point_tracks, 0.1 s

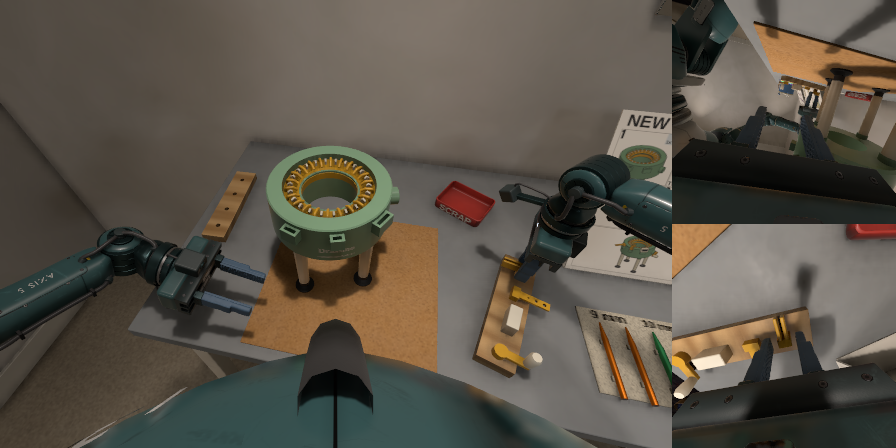R 346 79 599, 0 65 76, 50 -66 56, 32. L -135 109 519, 95 32 4, 22 -73 64, 48. Base. Head 0 49. Camera 552, 0 -66 -75
0: (557.9, 223.5, 0.508)
1: (521.1, 276.6, 0.584)
2: (526.1, 255.7, 0.613)
10: (177.1, 267.8, 0.514)
11: (258.0, 273.5, 0.541)
12: (241.3, 310.9, 0.497)
base: (0.000, 0.000, 0.000)
head: (-0.001, 0.854)

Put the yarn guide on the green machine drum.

0: (555.0, 227.3, 0.514)
1: (518.9, 279.3, 0.591)
2: (524.1, 258.5, 0.620)
10: (177.2, 267.7, 0.514)
11: (258.1, 273.4, 0.541)
12: (241.4, 310.8, 0.497)
